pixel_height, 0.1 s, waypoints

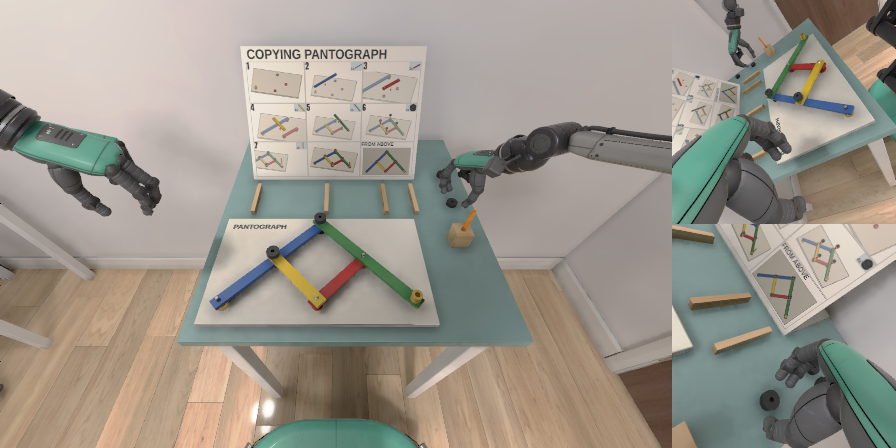R 279 438 457, 0 100 -1, -50 1 87, 42, tips 15 18 125, 24 75 125, 6 75 126, -9 40 66, -21 39 59. L -333 311 297, 0 100 -1, -99 0 -16, 50, tips 15 -14 124, 24 -80 125, 6 -80 126, -10 -40 66, -21 -39 59. Base. Head 0 40. Camera 474, 0 77 64, 100 0 0

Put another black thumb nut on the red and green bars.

R454198025500500500480t500512500i500488500m500488500r500500498l500500500 L125206163500499501499t500500500i500500500m500500500r500500500l501501500 B500500500
